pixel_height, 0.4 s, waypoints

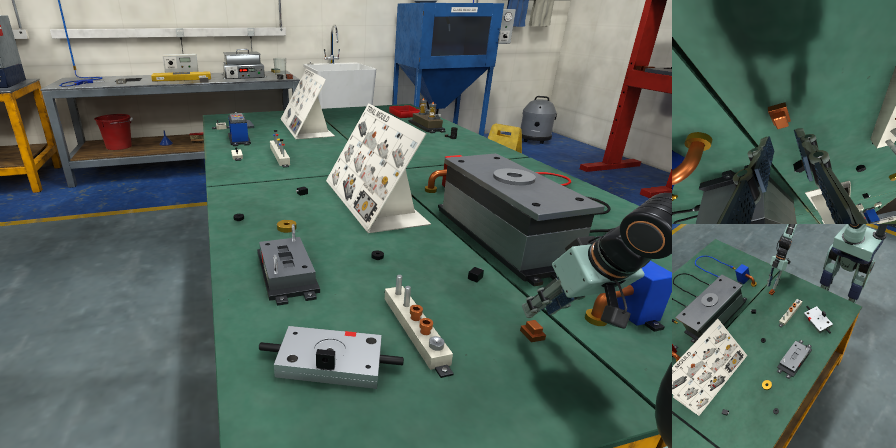R 372 479 661, -13 83 54, -97 -1 -22, 34. Base. Camera 552, 0 43 90, 100 0 0

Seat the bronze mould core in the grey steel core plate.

R539319041 B500500500
